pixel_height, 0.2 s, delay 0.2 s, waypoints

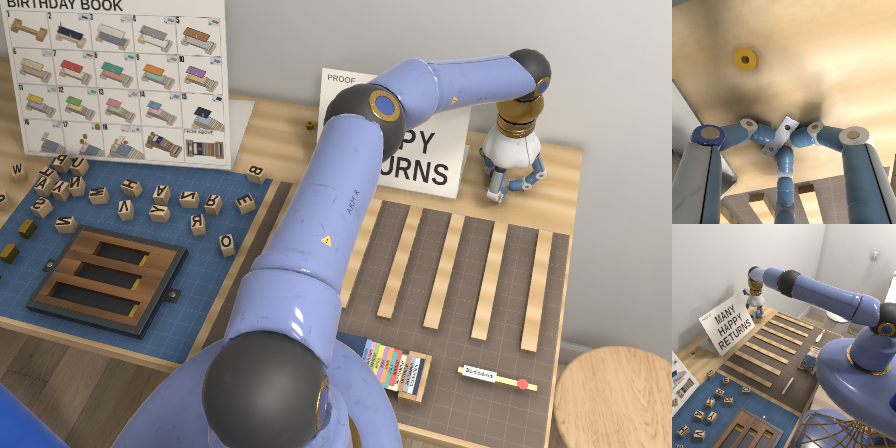R 231 897 774, 0 100 0, 46 -1 -89, 16, tips 0 -19 132, 12 9 132, -11 8 132. Base. Camera 896, -6 78 62, 100 7 0

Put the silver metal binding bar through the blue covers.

R505176029500499500485t500504498i499497499m502497498 B500500500
